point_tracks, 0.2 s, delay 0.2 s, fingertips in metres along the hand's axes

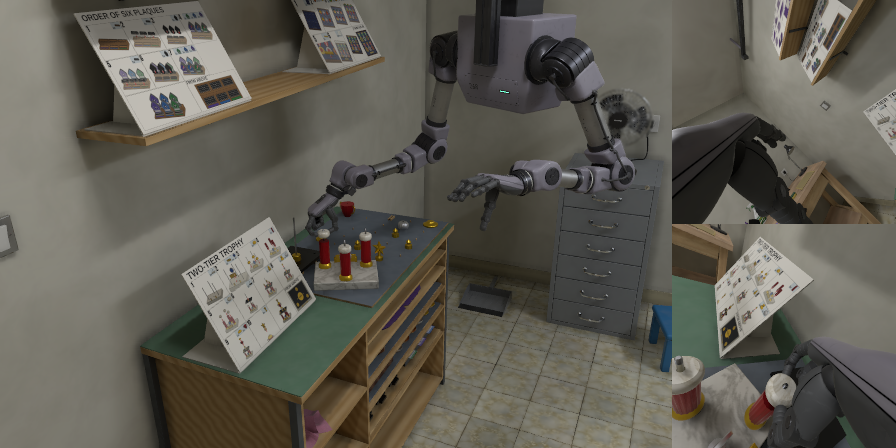R -44 38 2072, 9 96 26, -94 17 -29, 21, tips 15 22 108, 23 71 109, 5 45 63, -12 42 56, -28 40 51. L 316 -29 1471, -59 79 -14, 69 59 43, 96, tips 15 12 123, 26 -105 124, 5 -106 125, -16 -106 122, -40 -102 103. Base. Camera 975, -4 -92 -38
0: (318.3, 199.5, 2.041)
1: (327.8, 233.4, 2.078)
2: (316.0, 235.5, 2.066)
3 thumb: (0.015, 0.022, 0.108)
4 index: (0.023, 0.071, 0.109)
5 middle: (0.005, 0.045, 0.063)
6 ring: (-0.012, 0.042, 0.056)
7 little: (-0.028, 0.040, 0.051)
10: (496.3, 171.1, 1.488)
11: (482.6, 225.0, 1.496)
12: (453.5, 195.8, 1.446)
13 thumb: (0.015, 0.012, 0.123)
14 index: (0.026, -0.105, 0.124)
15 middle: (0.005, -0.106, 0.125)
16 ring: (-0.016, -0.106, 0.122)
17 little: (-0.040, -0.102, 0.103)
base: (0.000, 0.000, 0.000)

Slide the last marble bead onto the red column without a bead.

0: (318.5, 204.1, 2.047)
1: (325.8, 238.2, 2.082)
2: (318.4, 239.5, 2.074)
3 thumb: (0.017, 0.031, 0.106)
4 index: (0.022, 0.061, 0.106)
7 little: (-0.027, 0.040, 0.051)
10: (496.3, 171.0, 1.488)
11: (482.5, 225.0, 1.496)
12: (453.4, 195.8, 1.446)
